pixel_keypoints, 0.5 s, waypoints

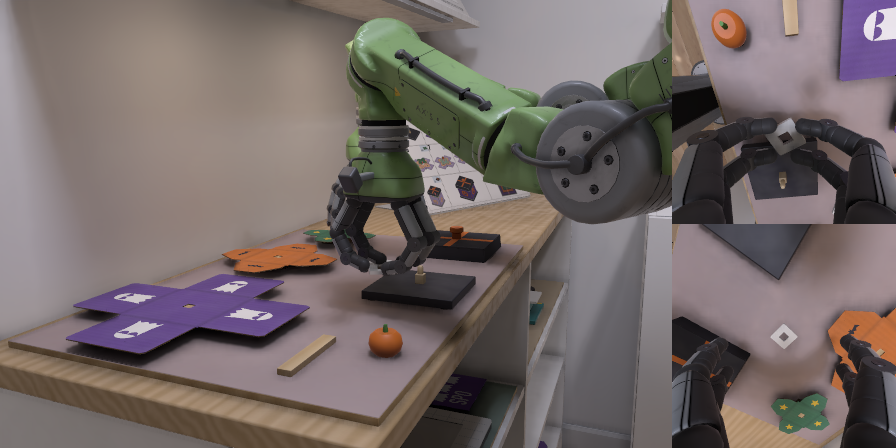R 66 -9 1016, 3 98 21, -99 6 -15, 126, tips 19 -71 147, 18 71 147, -18 71 147, -18 -71 147. L 59 59 771, 2 98 19, -83 -9 55, 17, tips 18 18 130, 18 -15 131, -18 -14 131, -18 15 131. Base. Camera 1124, -2 -98 -18

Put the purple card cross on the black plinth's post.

R538379500584486500493494500t500500500i500499500m500500500r500501500 L546410498539553492555556502t500497498i500505497m500505497r500494497 B500500500
